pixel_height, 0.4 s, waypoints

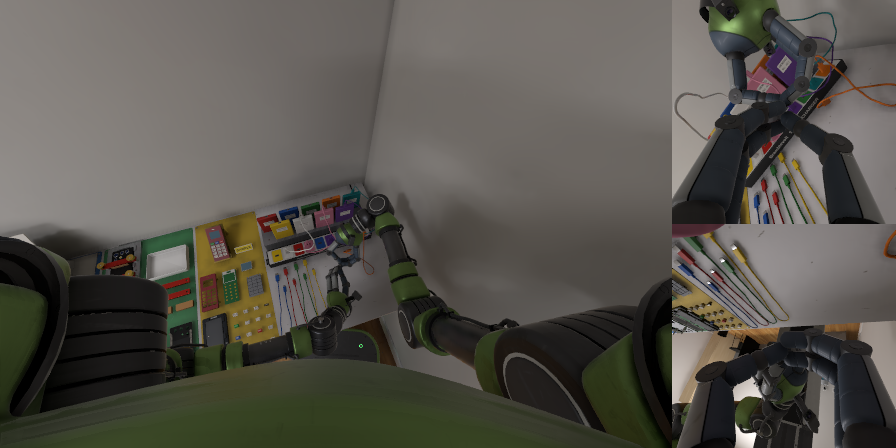R 16 811 277, -25 77 -59, 96 26 -7, 0, tips 0 -5 129, 12 5 130, -12 6 131. L 10 806 252, 0 23 97, 63 76 -18, 0, tips 0 5 144, 12 -7 147, -12 -3 146. Base. Head 3 62. Camera 953, 0 88 47, 100 0 0

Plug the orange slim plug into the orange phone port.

R341262144t500496500i500503500m500502499 L336273155499501501524t500517501i500486500m500483500 E500500
